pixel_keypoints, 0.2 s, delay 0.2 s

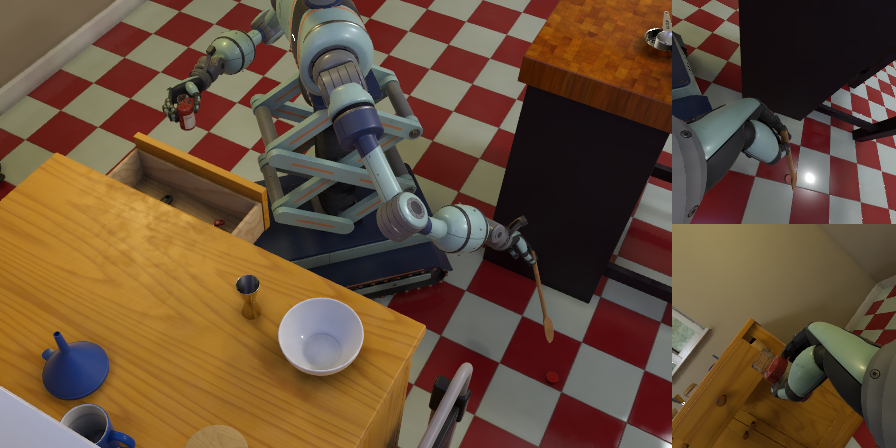R -408 -307 2011, 27 75 -61, -96 17 -22, 36, tips 15 21 124, 21 72 125, 4 72 126, -12 72 122. L 539 102 2045, 65 72 24, -11 40 -91, 0, tips 16 -48 121, 22 -68 129, 4 -57 124, -10 -43 56. Camera 2081, 0 -64 -77

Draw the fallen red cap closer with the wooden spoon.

R345305515358344514344348516t502523494i500489497m500492497r500496499 L665521515t502492496i499510498m500498501r500500500
